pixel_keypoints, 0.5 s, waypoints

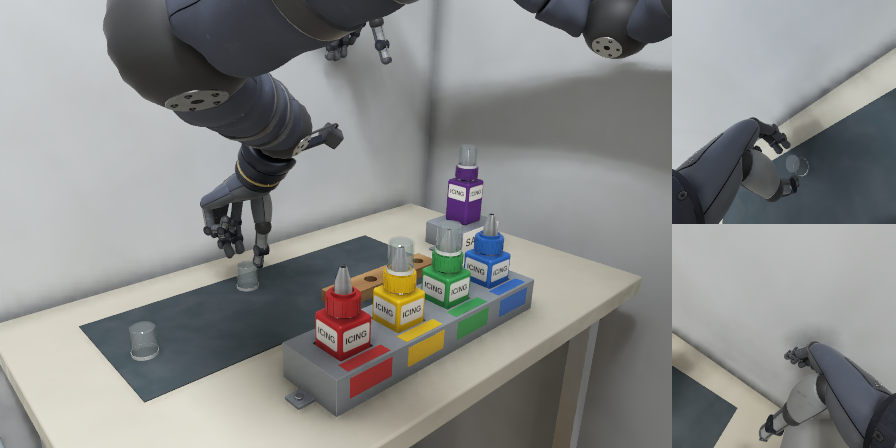R 35 -270 920, 0 94 34, -70 -25 67, 96, tips 15 -12 123, 21 106 124, 4 106 125, -13 107 122, -28 104 102. L -128 40 823, -1 94 34, 70 25 -67, 41, tips 15 -19 124, 24 -74 125, 6 -74 125, -10 -40 66, -21 -39 59. Camera 374, 0 -94 -34

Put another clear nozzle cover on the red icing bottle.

R522133500 L407444510421571516401557504t500492500i500507500m500509500l499500500
